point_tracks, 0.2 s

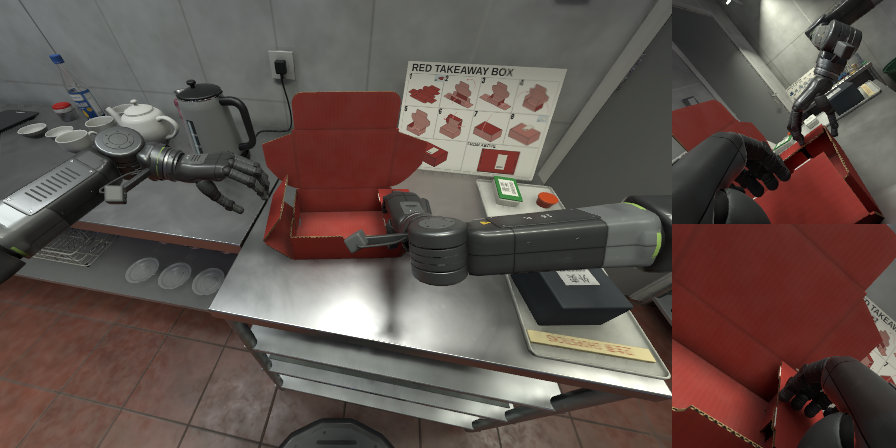R 114 5 539, 0 36 93, 0 -93 36, 65, tips 15 7 125, 21 87 125, 4 87 125, -12 87 122, -28 89 109. L -175 -47 517, 56 55 61, -83 40 39, 56, tips 15 -11 124, 21 -83 125, 4 -82 125, -13 -83 122, -28 -85 109. Base. Head 0 38. Camera 1275, 0 -69 -73
0: (402.4, 200.3, 0.427)
1: (390.1, 244.5, 0.524)
2: (387.2, 207.1, 0.554)
3: (0.015, 0.007, 0.125)
4: (0.021, 0.087, 0.125)
5: (0.004, 0.087, 0.125)
6: (-0.012, 0.087, 0.122)
7: (-0.028, 0.089, 0.109)
10: (196.2, 158.0, 0.443)
11: (236.5, 207.9, 0.532)
12: (262.4, 191.4, 0.502)
13: (0.015, -0.011, 0.124)
14: (0.021, -0.083, 0.125)
15: (0.004, -0.082, 0.125)
16: (-0.013, -0.083, 0.122)
17: (-0.028, -0.085, 0.109)
base: (0.000, 0.000, 0.000)
head: (0.006, 0.665)

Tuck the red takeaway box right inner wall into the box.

0: (401.9, 203.9, 0.437)
1: (390.1, 245.3, 0.533)
2: (387.5, 215.1, 0.561)
5: (0.004, 0.077, 0.126)
6: (-0.012, 0.086, 0.122)
10: (197.4, 165.6, 0.454)
11: (240.4, 211.9, 0.541)
12: (263.9, 194.4, 0.508)
15: (0.003, -0.082, 0.125)
17: (-0.028, -0.085, 0.110)
